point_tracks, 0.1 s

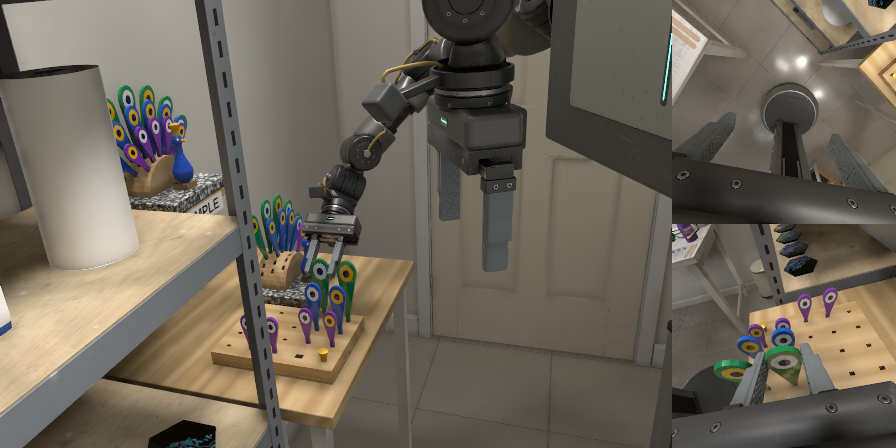R -31 91 1157, -24 84 -48, -93 -6 35, 38. L 126 6 548, 8 92 38, -14 -37 92, 110. Base. Camera 663, -8 -92 -38
0: (334.0, 218.3, 1.215)
1: (333.3, 270.2, 1.147)
2: (306.1, 267.5, 1.167)
10: (470.3, 101.8, 0.503)
11: (447.0, 205.8, 0.608)
12: (496.2, 258.3, 0.489)
base: (0.000, 0.000, 0.000)

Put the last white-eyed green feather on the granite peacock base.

0: (333.3, 203.1, 1.200)
1: (328.4, 254.9, 1.135)
2: (305.9, 252.3, 1.153)
10: (470.0, 101.8, 0.503)
11: (446.8, 205.8, 0.608)
12: (495.9, 258.2, 0.489)
